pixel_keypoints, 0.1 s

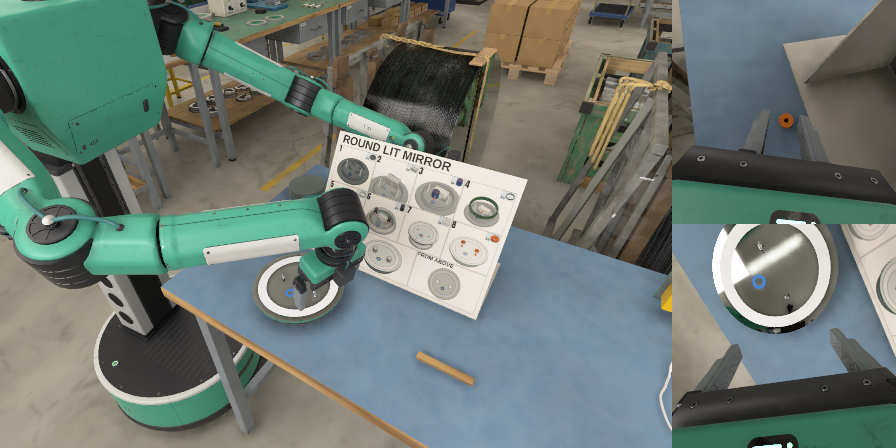R -19 121 753, -13 62 77, 78 -42 47, 110. L 292 -12 1015, 40 91 0, -83 37 -41, 35. Base. Camera 686, -2 -77 -63

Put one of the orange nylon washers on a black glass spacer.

R497540500461619500515569500 L592433503604502503618490503 B500500500
